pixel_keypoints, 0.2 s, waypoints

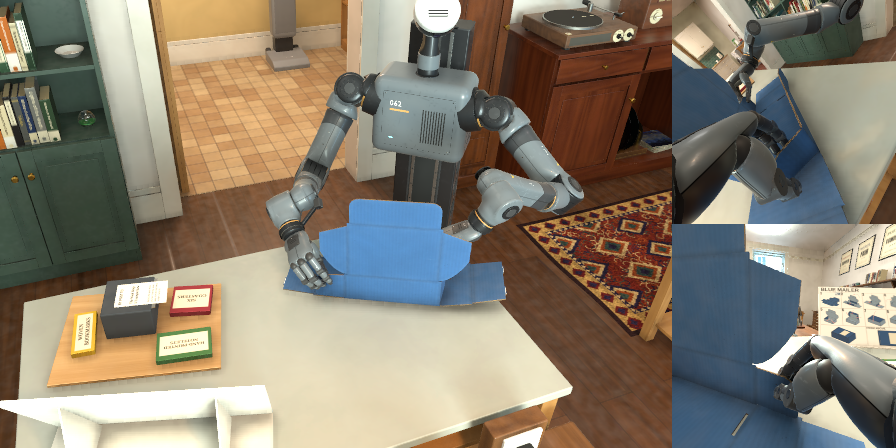R -25 135 1493, 59 79 15, -13 28 -95, 0, tips 17 39 123, 24 53 125, 6 51 122, -13 48 119. L 282 96 1543, -1 82 57, 100 2 -2, 48, tips 17 -14 124, 26 -79 125, 6 -79 125, -13 -40 66. Base. Camera 1829, 1 -81 -58

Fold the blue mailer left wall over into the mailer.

R460525501489581502488585502t504531484i498475487m500493497r500497498 L615493496625552497595551497t500500500i500500500m500500500r500500500
